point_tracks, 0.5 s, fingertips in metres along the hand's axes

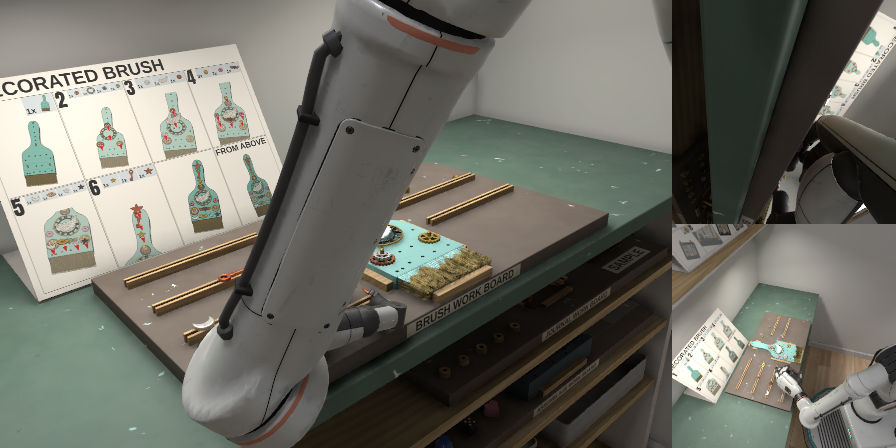R 41 78 708, 74 -3 68, -65 -34 69, 18, tips 24 40 154, 24 95 156, 9 63 94, -14 59 84, -31 58 76. Base. Camera 1205, -4 -91 -41
0: (288.8, 303.2, 0.626)
1: (382.2, 297.6, 0.695)
2: (359.7, 284.1, 0.721)
3 thumb: (0.024, 0.040, 0.154)
4 index: (0.024, 0.095, 0.156)
5 middle: (0.009, 0.063, 0.094)
6 ring: (-0.014, 0.059, 0.084)
7 little: (-0.031, 0.058, 0.076)
base: (0.000, 0.000, 0.000)

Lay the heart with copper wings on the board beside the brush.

0: (286.8, 304.3, 0.625)
1: (378.0, 297.1, 0.696)
2: (360.5, 286.5, 0.716)
3 thumb: (0.024, 0.044, 0.155)
4 index: (0.025, 0.087, 0.157)
5 middle: (0.009, 0.062, 0.106)
6 ring: (-0.014, 0.057, 0.094)
7 little: (-0.030, 0.056, 0.085)
